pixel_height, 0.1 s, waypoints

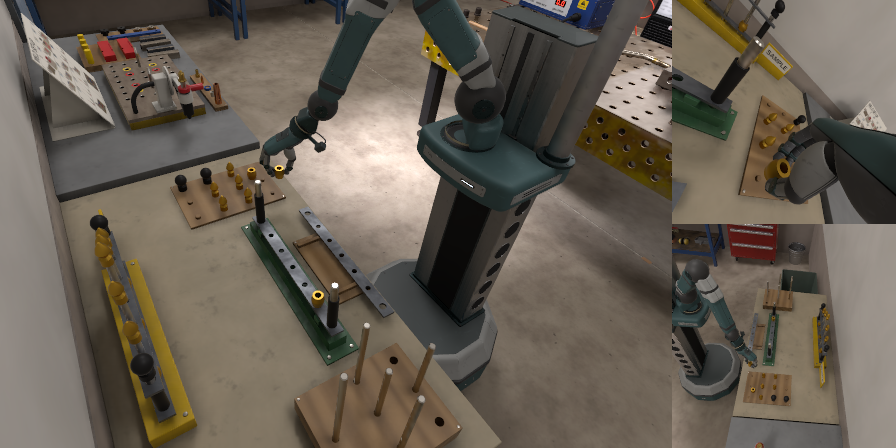R -120 726 971, -2 99 13, -100 -1 -9, 22, tips 15 27 125, 24 64 126, 7 64 125. Base. Camera 837, 4 69 72, 100 -5 0

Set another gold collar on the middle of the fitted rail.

R292177111500493499485t501511498i499493498m500495498
